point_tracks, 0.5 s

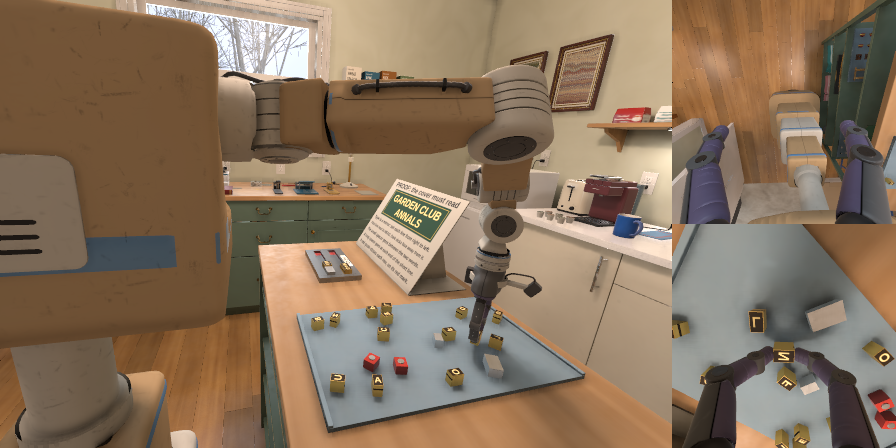R 288 222 637, -5 96 28, -59 19 -78, 18, tips 0 -18 145, 0 17 146. L -548 -96 712, -6 96 27, 96 -2 28, 126, tips 0 75 146, 0 -74 147. Base. Camera 416, 6 -96 -27
0: (487.0, 277.9, 0.603)
1: (478.0, 327.1, 0.652)
2: (473.6, 335.8, 0.622)
3: (0.000, -0.018, 0.145)
4: (0.000, 0.017, 0.146)
10: (87.0, 126.5, 0.680)
11: (131.8, 181.8, 0.733)
12: (56.7, 180.7, 0.692)
13: (0.000, 0.075, 0.146)
14: (0.000, -0.074, 0.147)
base: (0.000, 0.000, 0.000)

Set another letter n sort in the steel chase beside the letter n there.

0: (444.4, 245.2, 0.664)
1: (438.3, 293.8, 0.705)
2: (433.7, 297.3, 0.689)
3: (0.000, -0.002, 0.138)
4: (0.000, -0.007, 0.135)
10: (86.6, 126.5, 0.680)
11: (131.6, 181.8, 0.733)
12: (56.5, 180.8, 0.692)
